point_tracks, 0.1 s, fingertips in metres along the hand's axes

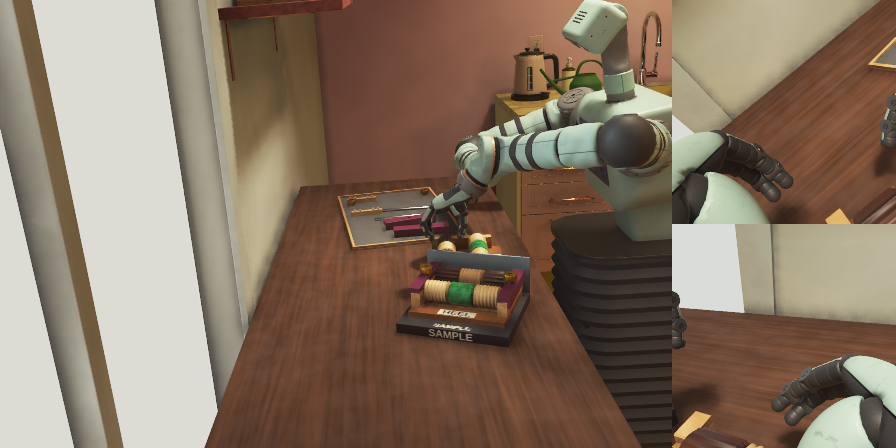R 251 24 1623, -3 89 -46, -99 4 14, 50, tips 13 8 105, 20 70 106, 5 71 106. L 235 15 1511, 11 86 50, 99 -4 -14, 52, tips 13 -7 104, 18 -72 105, 3 -72 105. Base. Camera 625, -8 -95 -31
0: (442.8, 187.9, 1.678)
1: (460.3, 232.8, 1.618)
2: (429.4, 233.9, 1.628)
3 thumb: (0.013, 0.008, 0.105)
4 index: (0.020, 0.070, 0.106)
5 middle: (0.005, 0.071, 0.106)
10: (444.1, 179.7, 1.451)
11: (462.9, 229.2, 1.506)
12: (428.6, 230.6, 1.516)
13 thumb: (0.013, -0.007, 0.104)
14 index: (0.018, -0.072, 0.105)
15 middle: (0.003, -0.072, 0.105)
base: (0.000, 0.000, 0.000)

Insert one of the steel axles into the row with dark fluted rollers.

0: (442.8, 187.9, 1.678)
1: (460.3, 232.8, 1.618)
2: (429.5, 234.0, 1.628)
3 thumb: (0.013, 0.007, 0.105)
4 index: (0.020, 0.071, 0.106)
5 middle: (0.005, 0.068, 0.105)
10: (444.0, 179.7, 1.451)
11: (462.9, 229.3, 1.506)
12: (428.5, 230.6, 1.516)
14 index: (0.018, -0.071, 0.105)
15 middle: (0.003, -0.071, 0.105)
